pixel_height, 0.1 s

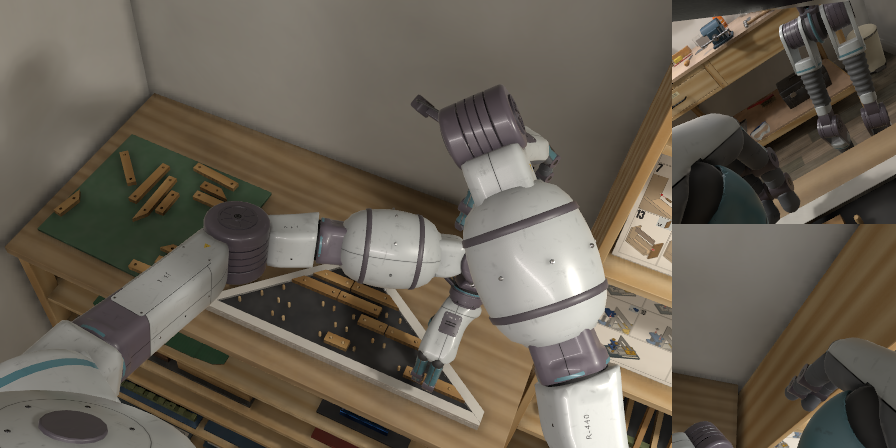R 267 823 727, 0 100 0, 78 0 62, 119, tips 21 -14 152, 30 130 154, 6 130 155. L 227 1313 707, -3 100 -4, 39 5 92, 25, tips 21 -35 153, 34 -81 155, 9 -81 155. Base. Camera 1391, 3 78 63, 100 -3 0

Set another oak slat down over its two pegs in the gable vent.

R497195569500500500500 L411357085500479500500t500500500i500499500m500499500 B500500500
